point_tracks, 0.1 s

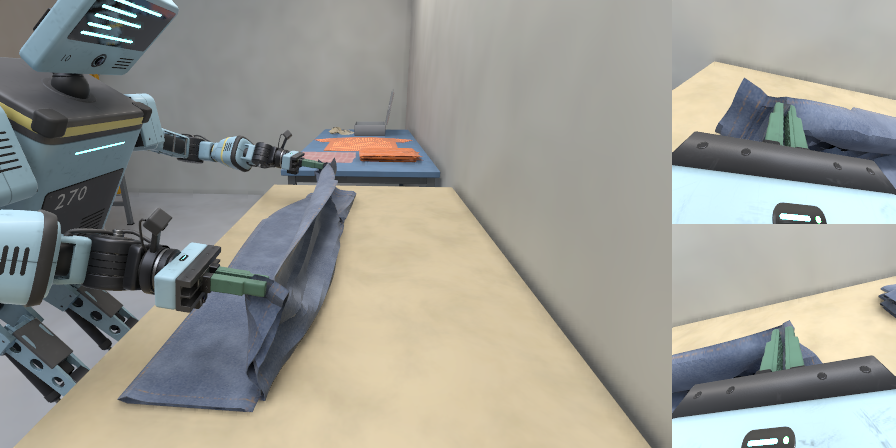R -108 86 536, 99 15 -1, -7 34 -94, 6. L -54 -201 1319, 97 19 -13, -19 33 -93, 4. Base. Camera 405, -1 -94 -34
0: (173.3, 271.0, 0.537)
1: (260.0, 279.8, 0.548)
2: (255.3, 288.9, 0.524)
10: (286.0, 158.4, 1.334)
11: (318.6, 165.1, 1.308)
12: (320.2, 163.8, 1.330)
base: (0.000, 0.000, 0.000)

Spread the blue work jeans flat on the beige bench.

0: (162.0, 280.2, 0.544)
1: (247.5, 290.2, 0.552)
2: (242.6, 298.7, 0.530)
10: (281.1, 162.9, 1.343)
11: (313.3, 169.9, 1.317)
12: (314.8, 168.8, 1.336)
